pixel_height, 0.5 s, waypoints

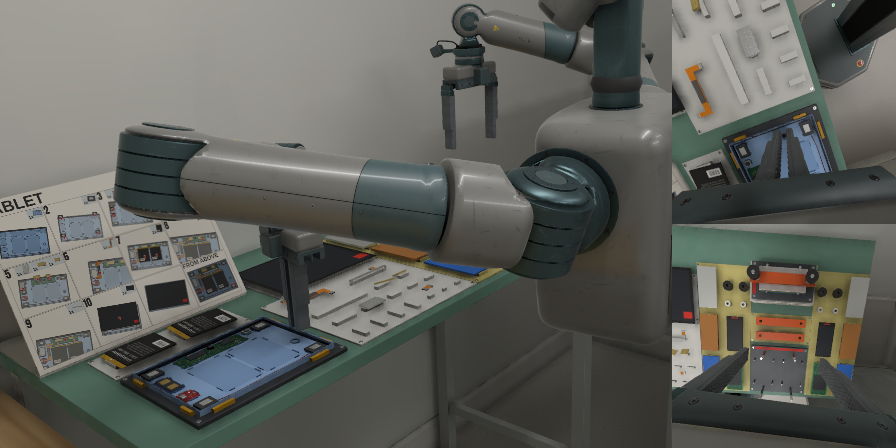R 281 346 1713, 0 100 0, 76 0 65, 128. L -100 512 1148, 1 100 0, 54 0 -84, 10. Base. Camera 548, -2 29 96, 100 8 0

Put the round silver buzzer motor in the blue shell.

R470137201500500500500 L292326028499505501490 B500500500
